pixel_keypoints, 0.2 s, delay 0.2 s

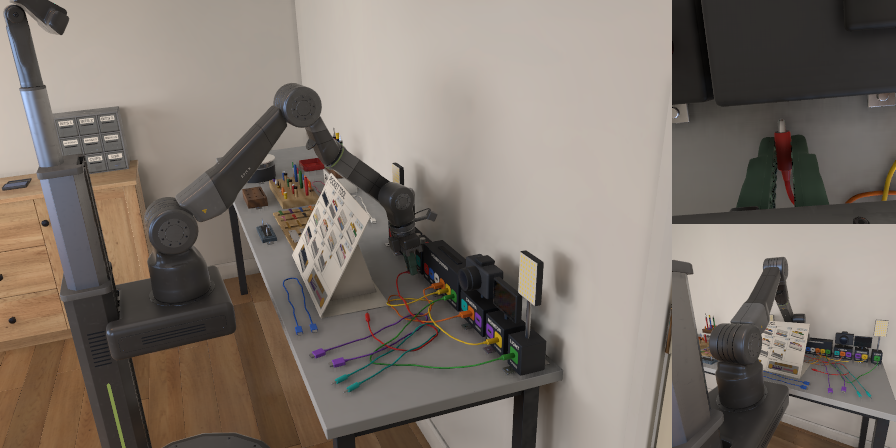R 217 129 1736, 24 89 40, 28 33 -90, 11. Base. Camera 1619, -7 -93 -37

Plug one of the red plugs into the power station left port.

R568511500576562498579567504 B500500500
